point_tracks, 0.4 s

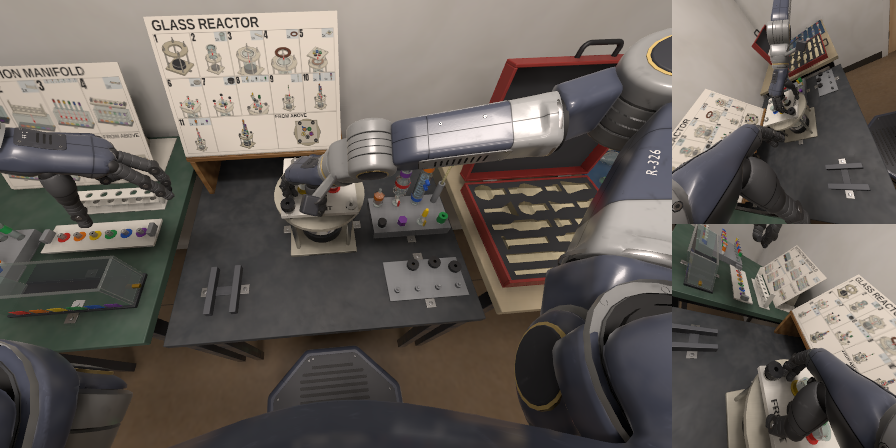R -65 -45 555, -6 50 87, -81 -53 25, 57, tips 15 11 124, 23 83 125, 7 83 126, -10 41 66, -21 39 60. L -322 -30 401, 0 54 84, -86 43 -27, 96, tips 15 11 123, 24 -105 124, 6 -105 125, -10 -40 66, -22 -39 59. Base. Camera 617, 0 -54 -84
0: (301.3, 162.3, 0.451)
1: (318.7, 211.0, 0.546)
2: (290.5, 192.8, 0.565)
3: (0.015, 0.011, 0.124)
4: (0.023, 0.083, 0.125)
5: (0.007, 0.083, 0.126)
6: (-0.010, 0.041, 0.066)
7: (-0.021, 0.039, 0.060)
10: (54.0, 141.2, 0.299)
11: (82.9, 220.0, 0.385)
12: (164.5, 188.8, 0.416)
13: (0.015, 0.011, 0.123)
14: (0.024, -0.105, 0.124)
15: (0.006, -0.105, 0.125)
16: (-0.010, -0.040, 0.066)
17: (-0.022, -0.039, 0.059)
base: (0.000, 0.000, 0.000)

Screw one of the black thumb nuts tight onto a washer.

0: (307.0, 165.8, 0.447)
1: (323.0, 213.9, 0.542)
2: (295.5, 196.3, 0.560)
3: (0.015, 0.012, 0.124)
4: (0.023, 0.076, 0.125)
10: (53.8, 141.4, 0.299)
11: (82.7, 220.1, 0.385)
12: (164.4, 188.9, 0.416)
14: (0.024, -0.105, 0.125)
16: (-0.010, -0.040, 0.065)
17: (-0.021, -0.039, 0.059)
